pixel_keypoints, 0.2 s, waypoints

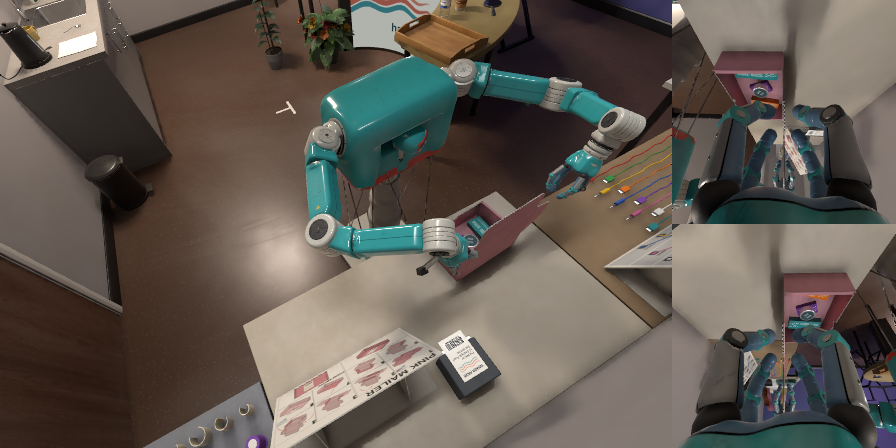R 326 85 856, 50 26 82, 14 -96 22, 29, tips 0 -21 123, 21 0 123, 0 21 123, -21 0 123. L 649 -95 934, -31 72 63, 93 37 3, 29, tips 0 21 123, 21 0 123, 0 -21 123, -22 0 123. Base. Camera 1035, -11 -56 -82

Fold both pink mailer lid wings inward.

R613535530621563526622533527t500500500i500500500m500500500r500500500 L744411520721467518704455518t500499500i500500500m500500500r500500500 B500500500
